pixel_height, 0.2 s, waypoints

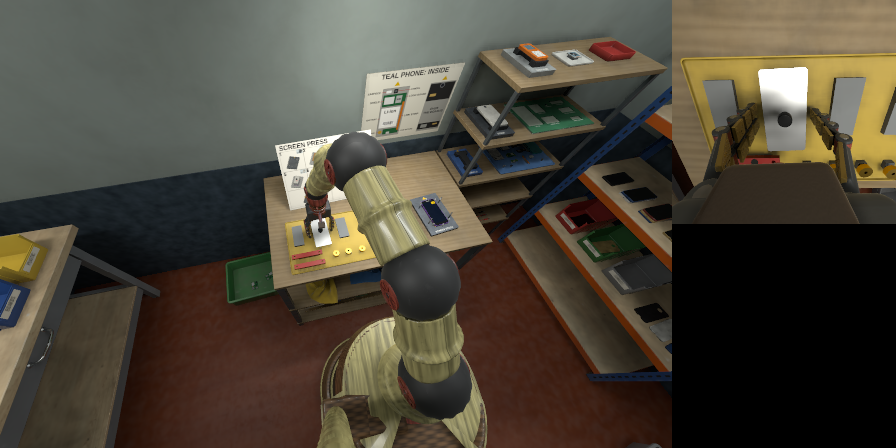R -67 933 560, 0 100 0, 97 0 24, 84. Base. Camera 966, 0 84 54, 100 0 0

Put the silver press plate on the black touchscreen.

R320229033500500500500 B500500501
